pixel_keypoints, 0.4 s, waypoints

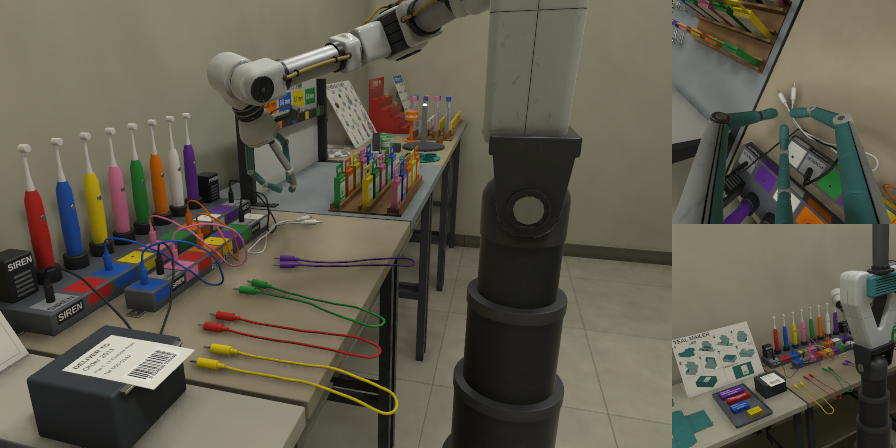R -114 -89 1187, 28 65 70, -30 76 -58, 22, tips 0 -18 199, 15 8 199, -15 9 200. Base. Camera 391, -1 -95 -31

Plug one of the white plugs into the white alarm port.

R423405517453445515442469519t500500500i500500500m500500500 B500500500
